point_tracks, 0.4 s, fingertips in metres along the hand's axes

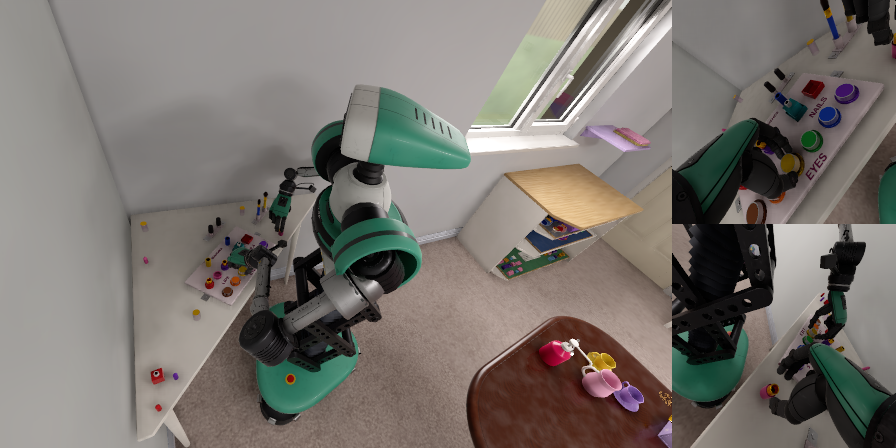R -231 6 1293, -22 69 68, -18 66 -73, 35, tips 15 22 125, 24 72 126, 6 71 126, -10 40 66, -22 39 59. L -349 166 1133, -29 68 67, 73 61 -31, 26, tips 15 -25 124, 24 -66 125, 7 -65 126, -10 -40 64, -21 -40 57. Base. Camera 1019, 23 -68 -70
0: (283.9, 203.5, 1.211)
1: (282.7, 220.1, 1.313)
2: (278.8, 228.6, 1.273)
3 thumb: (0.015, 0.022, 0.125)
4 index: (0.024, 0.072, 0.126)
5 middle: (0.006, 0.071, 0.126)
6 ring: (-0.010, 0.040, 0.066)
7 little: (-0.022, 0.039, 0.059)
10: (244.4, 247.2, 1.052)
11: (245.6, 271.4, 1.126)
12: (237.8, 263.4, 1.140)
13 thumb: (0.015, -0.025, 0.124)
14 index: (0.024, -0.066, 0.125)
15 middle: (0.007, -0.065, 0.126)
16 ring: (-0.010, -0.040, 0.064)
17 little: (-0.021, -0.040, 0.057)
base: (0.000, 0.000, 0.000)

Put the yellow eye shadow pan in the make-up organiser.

0: (283.8, 203.6, 1.211)
1: (282.7, 220.2, 1.313)
2: (278.8, 228.6, 1.273)
4 index: (0.024, 0.072, 0.125)
7 little: (-0.021, 0.039, 0.059)
10: (244.5, 247.8, 1.055)
11: (245.3, 271.5, 1.130)
12: (238.3, 264.3, 1.142)
13 thumb: (0.015, -0.028, 0.123)
15 middle: (0.007, -0.063, 0.125)
